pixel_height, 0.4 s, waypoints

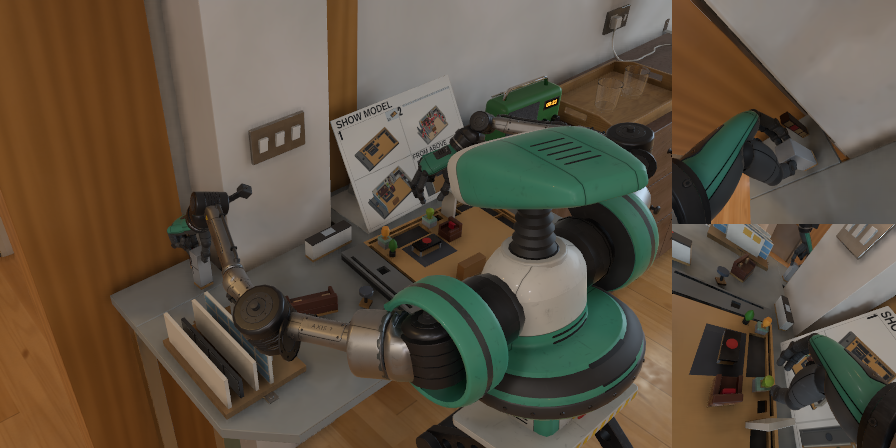R 226 963 1414, -7 100 0, -98 -6 -17, 31, tips 15 24 125, 24 70 126, 6 70 125, -10 40 66, -22 39 60. L -324 976 1217, 0 100 0, 70 0 -72, 25, tips 15 -26 124, 23 -66 125, 6 -66 125, -10 -40 62, -21 -40 56. Base. Camera 1070, -1 59 80, 100 1 0

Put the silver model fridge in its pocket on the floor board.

R430196108500500500499t500500500i499501500m500500500r500500500l500500500 L204234155500494500485t501486496i499508498m500508498r500500497l500500497 B500500500
